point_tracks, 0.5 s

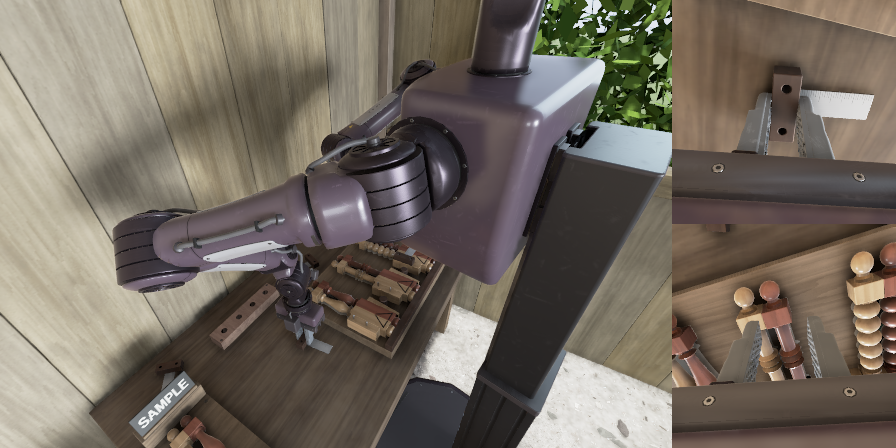R 28 42 995, 6 80 59, 71 -45 54, 38. L -81 291 848, 6 81 58, 89 21 -40, 20. Base. Camera 1546, -6 -81 -59
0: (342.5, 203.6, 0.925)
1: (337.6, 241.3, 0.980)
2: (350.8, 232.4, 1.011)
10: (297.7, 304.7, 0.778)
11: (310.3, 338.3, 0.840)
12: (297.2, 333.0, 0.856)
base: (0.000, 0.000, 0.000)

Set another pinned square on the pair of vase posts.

0: (337.2, 203.2, 0.929)
1: (332.5, 240.7, 0.985)
2: (346.1, 232.0, 1.015)
10: (297.8, 300.2, 0.768)
11: (307.0, 333.1, 0.834)
12: (300.3, 330.4, 0.842)
base: (0.000, 0.000, 0.001)
